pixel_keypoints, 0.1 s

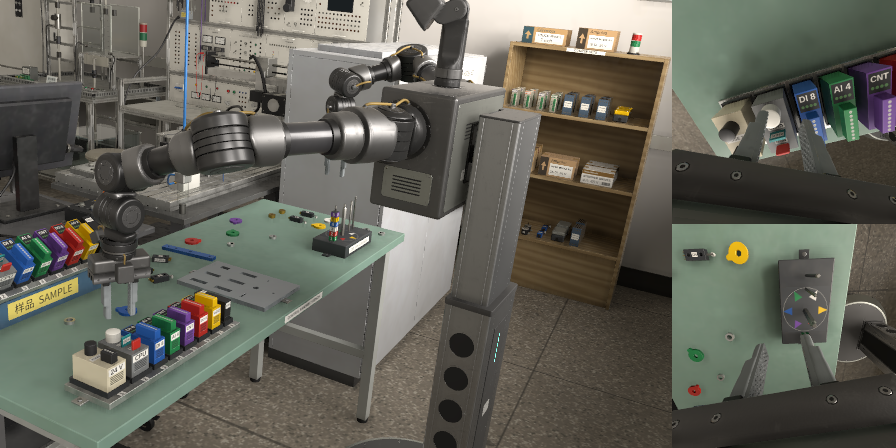R -4 -167 2170, -9 95 31, 96 17 -24, 39. L -436 174 1364, -10 95 31, 84 -9 54, 37. Base. Camera 761, 9 -95 -31

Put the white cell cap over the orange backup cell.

R501366500 L301507529314585528287591528 B500500500
